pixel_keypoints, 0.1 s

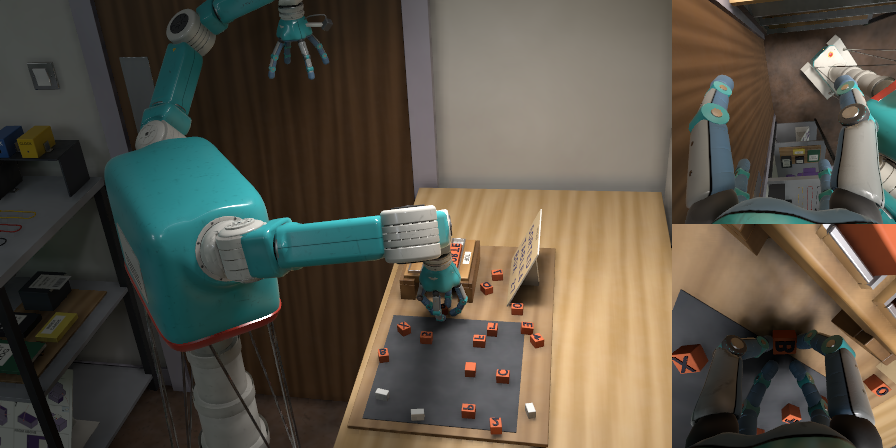R 231 185 1769, 18 83 52, 92 5 -38, 27, tips 0 -23 123, 25 0 123, 0 18 121, -18 0 121. L -91 -386 2043, 11 86 50, 44 41 -80, 126, tips 0 73 123, 73 0 123, 0 -73 123, -73 0 123. Base. Camera 1092, -11 -86 -50

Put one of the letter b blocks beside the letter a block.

R600558499599625498613627501t500503498i495500498m500499500r501500500 B500500500
